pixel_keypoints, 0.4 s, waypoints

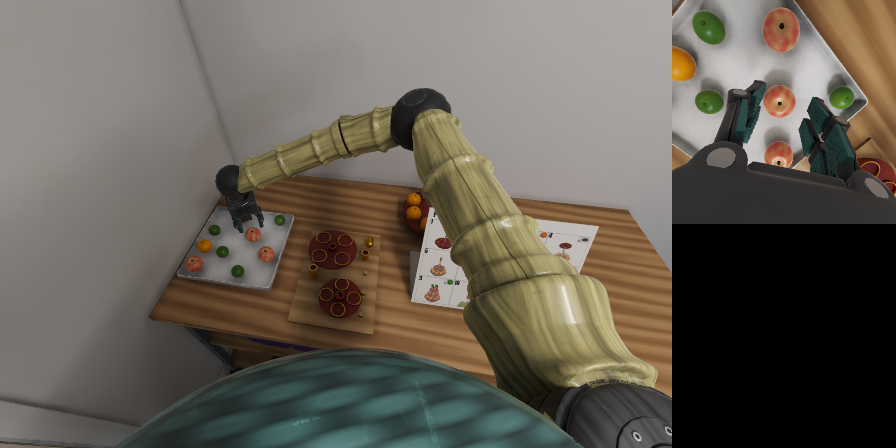R -289 -7 948, -9 45 89, 93 -28 23, 54. Base. Head -13 50. Camera 817, 0 -65 -76

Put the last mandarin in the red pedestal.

R348490471348521473375510476 B500500500
